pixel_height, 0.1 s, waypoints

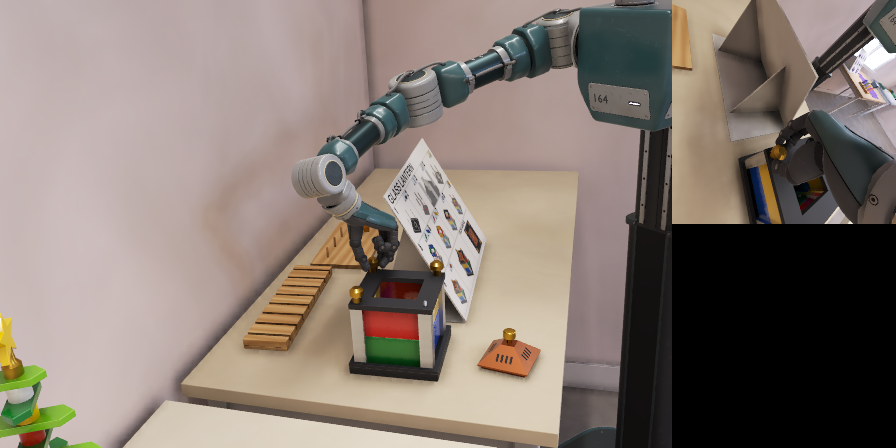R 23 554 1213, 0 100 -1, 87 0 50, 17, tips 15 29 124, 24 64 125, 6 60 125, -10 40 65, -21 39 59. Base. Camera 714, -3 36 93, 100 9 0

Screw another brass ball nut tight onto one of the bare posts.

R372260161501522500484t501516495i498491497m500492496r500500498l500500498 B500500500
